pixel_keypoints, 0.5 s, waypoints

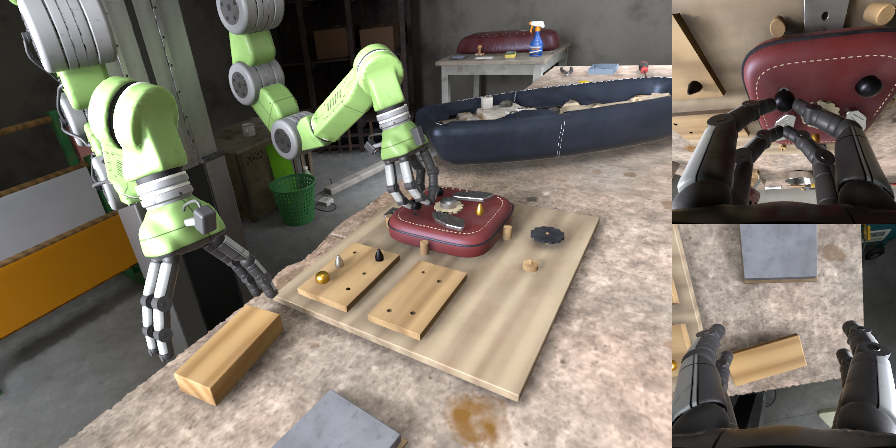R -151 113 549, 30 93 20, -69 36 -63, 126, tips 18 -74 147, 18 74 147, -18 74 147, -18 -74 147. L 166 -50 856, 36 91 22, 69 -42 59, 16, tips 18 16 146, 18 -16 146, -18 -6 146, -18 5 147. Base. Camera 472, -12 -88 -47

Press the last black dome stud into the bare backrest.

R343500500 L564382507587465502580472512t500488496i498516494m500519490r500481490 B500500500
